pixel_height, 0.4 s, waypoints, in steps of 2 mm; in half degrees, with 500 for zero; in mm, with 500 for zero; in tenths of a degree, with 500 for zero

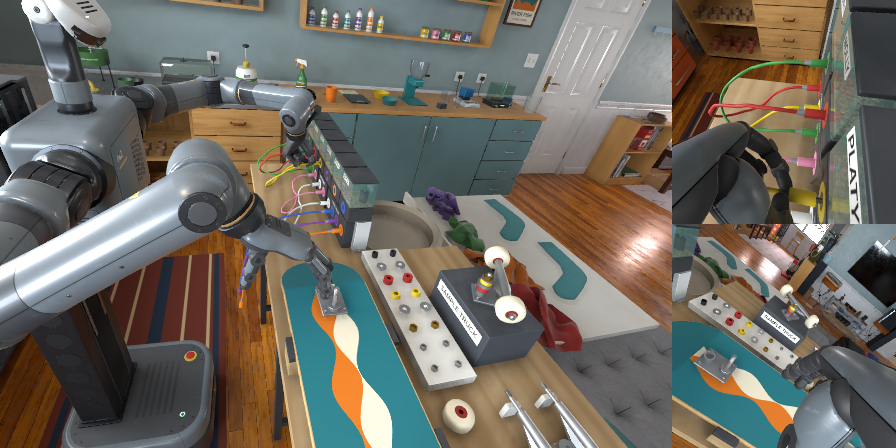R -35 395 407, 0 100 -1, 98 0 21, 96, tips 17 -13 122, 29 106 123, 6 107 125, -18 107 121. L -28 523 1108, 58 81 1, 64 -45 -63, 0, tips 14 -36 108, 24 -52 110, 6 -45 64, -14 -43 57. Base. Camera 1570, 7 56 82, 99 -12 0

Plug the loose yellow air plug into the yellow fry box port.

R284280587500500500500t500500500 L312164525500500499500t504489495i499513491m500500500r500501500 B500500500
